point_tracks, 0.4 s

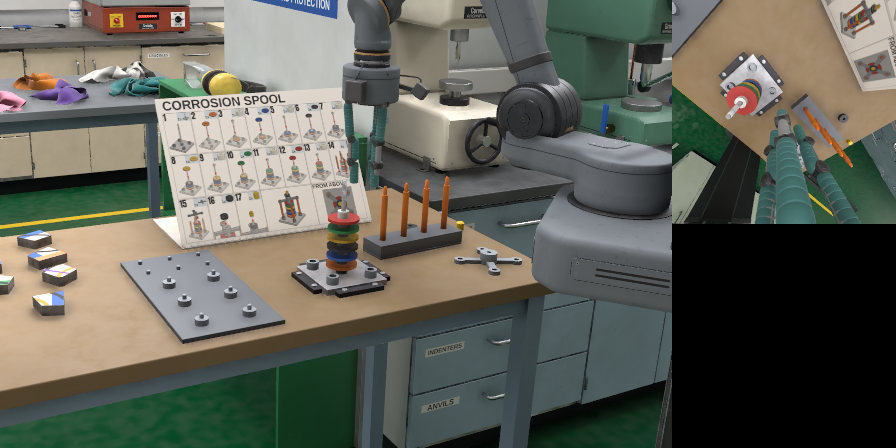R 56 -87 1587, -3 95 31, -55 -28 79, 30. Camera 1401, 3 -95 -32
0: (368.8, 109.1, 1.550)
1: (373.9, 178.1, 1.568)
2: (358.0, 171.7, 1.607)

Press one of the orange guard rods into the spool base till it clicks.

0: (386.6, 110.4, 1.610)
1: (389.8, 176.9, 1.627)
2: (377.3, 170.3, 1.670)
